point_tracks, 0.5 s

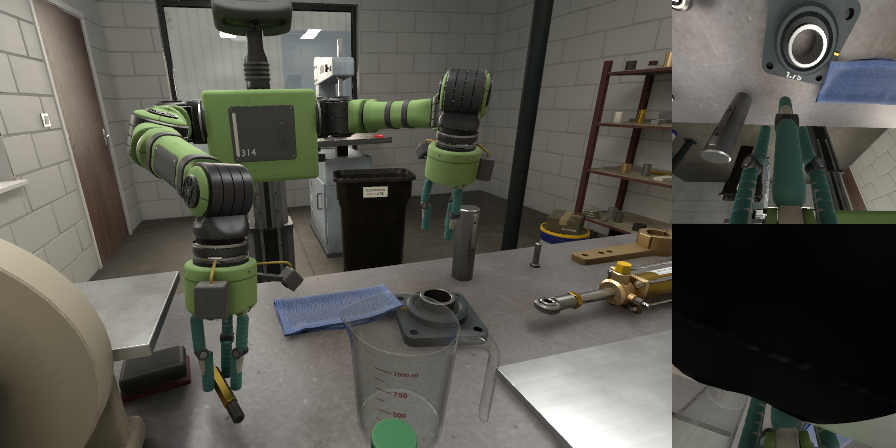R -140 189 442, -2 99 13, -92 -7 39, 24. L 191 2 642, -1 88 48, -72 32 -61, 40. Camera 372, -3 -95 -32
0: (220.8, 280.8, 0.427)
1: (236.9, 378.5, 0.434)
2: (209.2, 370.2, 0.451)
10: (451.3, 160.5, 0.585)
11: (430.9, 229.8, 0.624)
12: (448.9, 219.1, 0.661)

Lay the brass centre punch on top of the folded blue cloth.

0: (280.2, 242.8, 0.502)
1: (296.3, 324.6, 0.511)
2: (278.3, 324.5, 0.516)
10: (451.1, 160.5, 0.586)
11: (430.8, 229.8, 0.624)
12: (448.8, 219.1, 0.661)
